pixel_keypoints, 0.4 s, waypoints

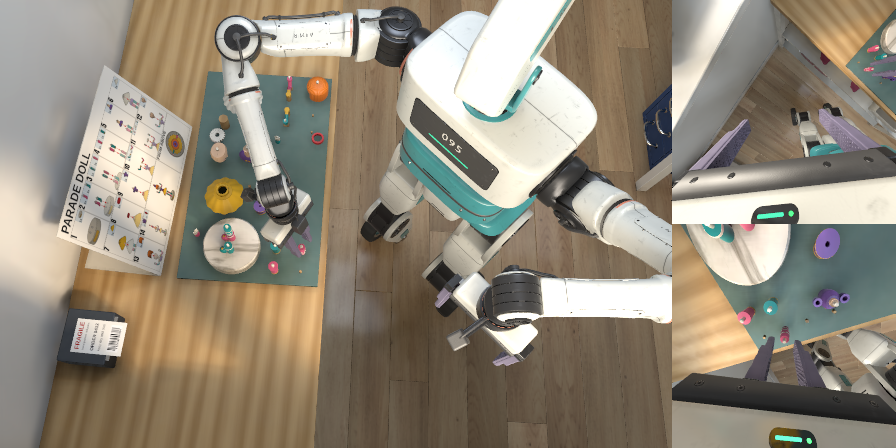R -84 49 1425, 17 45 88, 55 -78 30, 36. L 237 185 1036, -2 33 94, -69 -69 23, 128. Base. Camera 1436, 2 -33 -94

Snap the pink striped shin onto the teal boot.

R454503522463540525467530517 L651636500 B500500500
